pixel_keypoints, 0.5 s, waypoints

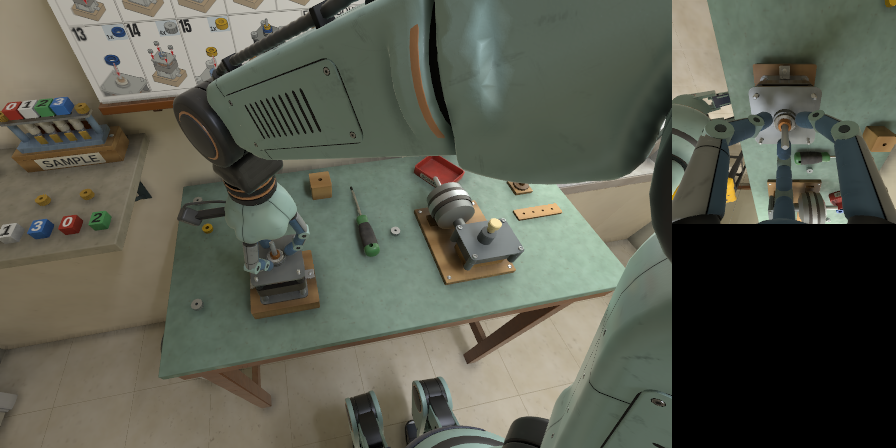R -101 44 502, 1 59 81, 33 -77 55, 31, tips 0 -24 147, 20 12 147, -20 12 146. Base. Camera 571, 0 -59 -81

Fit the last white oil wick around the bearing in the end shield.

R421465491431551500442522487t500506500i493496498m505497499
